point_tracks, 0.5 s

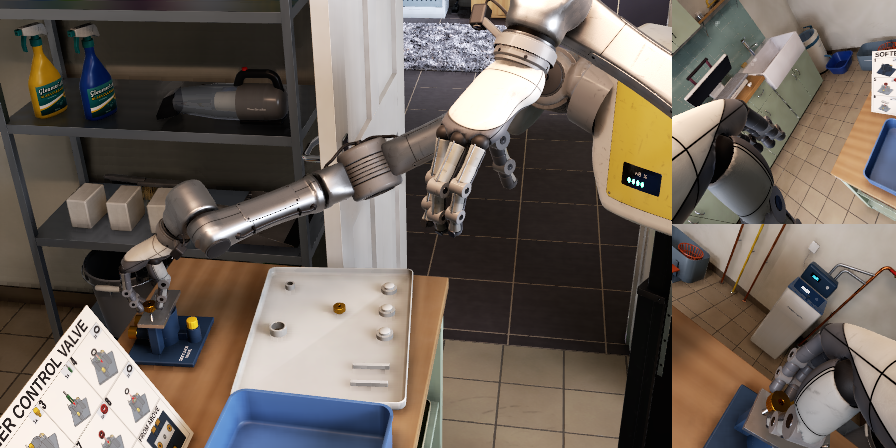R -357 150 1721, 5 87 50, -99 -3 15, 18, tips 15 32 134, 26 65 136, 7 66 136, -11 47 60. L 146 -30 982, 6 87 50, 70 -39 60, 104, tips 9 10 133, 25 -112 135, 7 -113 135, -11 -113 131. Base. Camera 1096, -5 -87 -50
0: (137.4, 248.1, 1.662)
1: (157.1, 302.2, 1.718)
2: (138.1, 301.5, 1.724)
3: (0.015, 0.032, 0.134)
4: (0.026, 0.065, 0.136)
5: (0.007, 0.066, 0.136)
6: (-0.011, 0.047, 0.060)
10: (472.0, 91.5, 0.922)
11: (503.3, 174.9, 1.019)
12: (433.7, 217.1, 0.945)
13: (0.009, 0.010, 0.133)
14: (0.025, -0.112, 0.135)
15: (0.007, -0.113, 0.135)
16: (-0.011, -0.113, 0.131)
base: (0.000, 0.000, 0.000)

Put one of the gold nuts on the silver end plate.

0: (138.4, 251.7, 1.665)
1: (154.2, 305.2, 1.723)
2: (142.6, 304.7, 1.727)
3: (0.015, 0.045, 0.130)
4: (0.024, 0.057, 0.133)
5: (0.006, 0.059, 0.132)
10: (471.8, 91.8, 0.922)
11: (503.2, 175.0, 1.019)
12: (433.6, 217.3, 0.945)
